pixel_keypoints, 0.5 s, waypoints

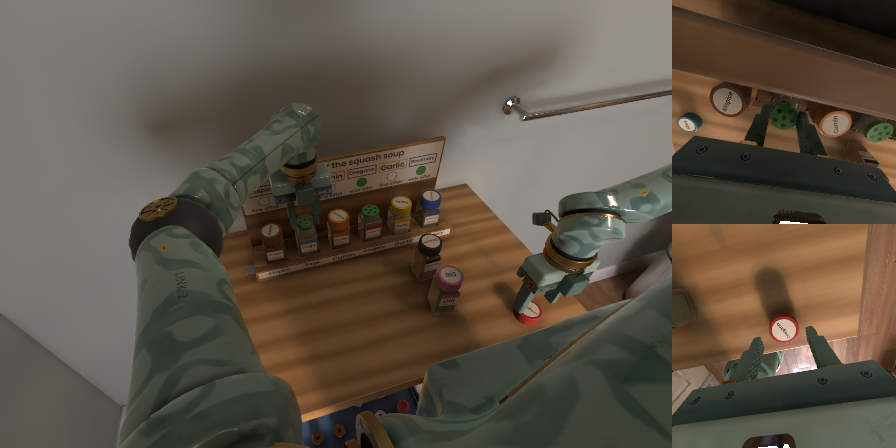R 375 144 641, 3 72 69, 96 -21 19, 59. L -66 -9 719, 2 72 69, 96 -21 20, 36. Base. Camera 609, -2 -72 -69

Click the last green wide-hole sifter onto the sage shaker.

R725551500679621501715604501 L462427510478492507458499510 B500500500
